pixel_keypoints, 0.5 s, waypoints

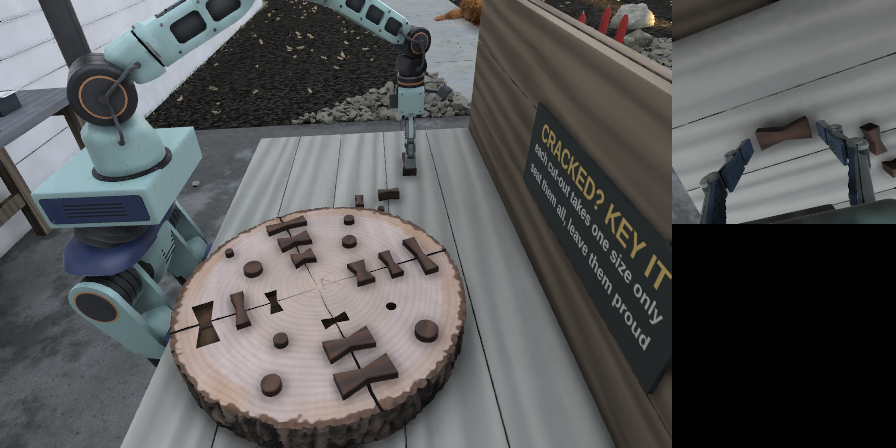R 195 -189 1123, 9 80 59, -11 59 -80, 106. Base. Camera 574, -8 -80 -59

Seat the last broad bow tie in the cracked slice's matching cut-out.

R573335508572383507573416509 B500500500
